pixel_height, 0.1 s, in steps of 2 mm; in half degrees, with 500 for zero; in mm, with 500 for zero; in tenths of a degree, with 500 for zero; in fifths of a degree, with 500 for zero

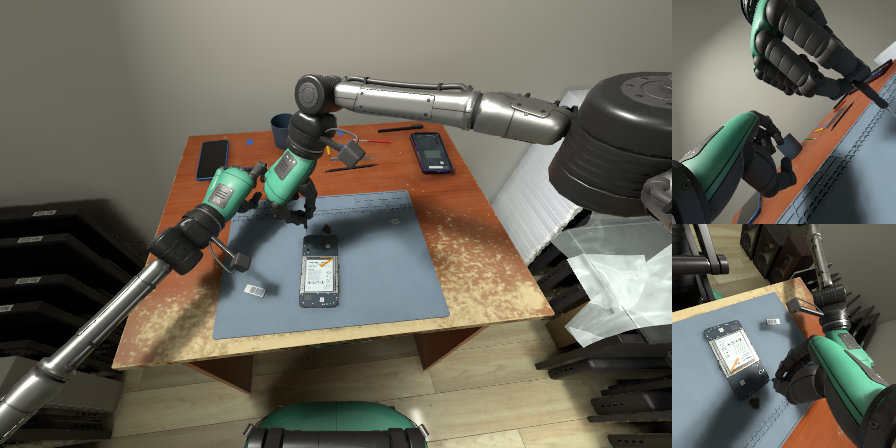R -63 413 330, 19 98 9, -85 21 -49, 0, tips 16 37 124, 21 49 122, 4 49 120, -9 33 67, -19 34 62. L -159 434 430, 24 63 73, -37 76 -53, 10, tips 17 -29 107, 18 -65 108, 7 -44 74, -10 -41 65, -21 -40 59. Base. Head 0 44. Camera 1258, 0 80 60, 100 0 0

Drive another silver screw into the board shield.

R302215423500504500500t501508498i500497499m501497499r500499501l500500500 L261185412500500500499i500500500m500500500r500500500l500500500 B500500500 E500500
